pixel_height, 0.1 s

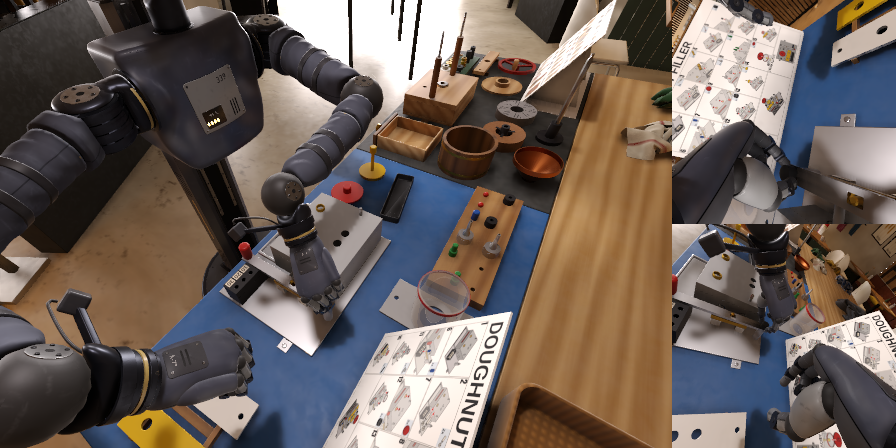R -174 457 134, 0 100 0, 84 0 54, 18, tips 15 24 124, 15 70 125, 6 44 74, -10 40 66, -21 38 59. L -53 550 292, 26 97 4, -19 1 98, 5, tips 14 -33 124, 16 -61 125, 6 -45 62, -10 -43 56, -22 -42 51. Base. Camera 625, -4 75 66, 100 5 0

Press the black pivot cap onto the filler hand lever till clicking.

R228374167500500500501t500499500i500500500m500500500r500500500l500500500 L323300073501500500495t504477491i504522491m500500500r500500500l501501501 B500500500
